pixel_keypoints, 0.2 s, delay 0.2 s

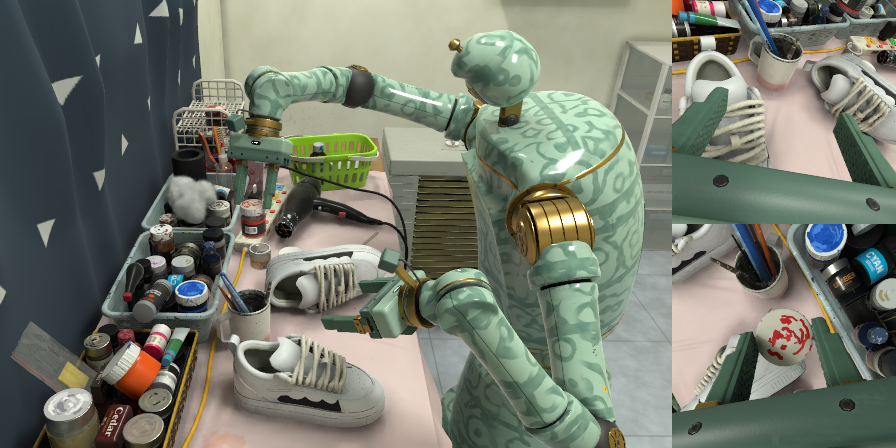R -156 -44 1156, -14 99 3, -95 -14 27, 46. L 21 124 953, -71 10 69, 58 -47 67, 91. Camera 770, 2 -87 -49

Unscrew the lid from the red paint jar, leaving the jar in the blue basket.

R413376486394471493383454514 L587641435522635423501711395
